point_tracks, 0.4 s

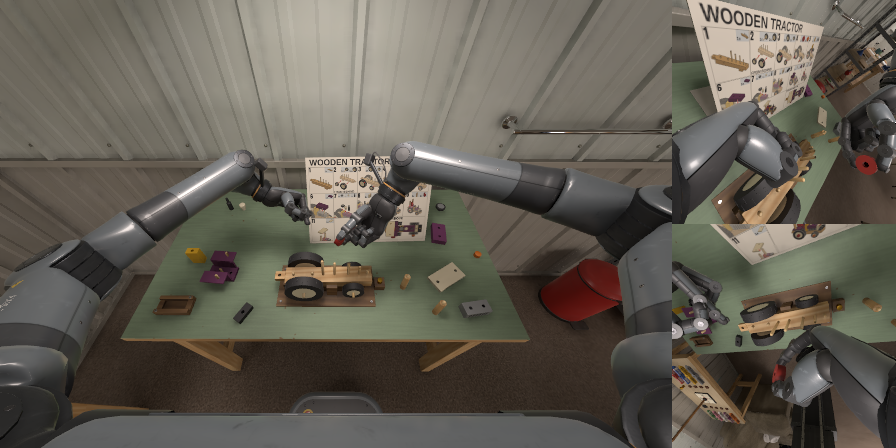R 16 36 550, -77 57 -28, 12 57 81, 9, tips 17 30 123, 25 65 125, 6 45 64, -14 43 56. L -75 -5 650, 59 80 -13, -53 26 -80, 0, tips 35 -43 85, 22 -35 118, 6 -44 75, -13 -40 67. Base. Head 0 50. Camera 1527, 0 -64 -77
0: (379.0, 209.9, 0.584)
1: (341.3, 234.9, 0.538)
2: (342.5, 241.4, 0.562)
3: (0.017, 0.030, 0.123)
4: (0.025, 0.065, 0.125)
5: (0.006, 0.045, 0.064)
6: (-0.014, 0.043, 0.056)
10: (283.6, 187.2, 0.666)
11: (305.6, 222.1, 0.642)
12: (310.1, 220.3, 0.659)
13: (0.035, -0.043, 0.085)
14: (0.022, -0.035, 0.118)
15: (0.006, -0.044, 0.075)
16: (-0.013, -0.040, 0.067)
base: (0.000, 0.000, 0.000)
head: (0.002, 0.873)

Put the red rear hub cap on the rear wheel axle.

0: (387.2, 217.0, 0.559)
1: (345.5, 241.1, 0.521)
2: (346.4, 246.0, 0.536)
3: (0.020, 0.046, 0.118)
4: (0.024, 0.049, 0.119)
6: (-0.013, 0.043, 0.056)
10: (288.3, 201.3, 0.732)
11: (301.1, 237.1, 0.709)
12: (305.0, 236.2, 0.727)
13: (0.030, -0.038, 0.080)
14: (0.023, -0.050, 0.124)
16: (-0.013, -0.041, 0.067)
head: (0.002, 0.874)
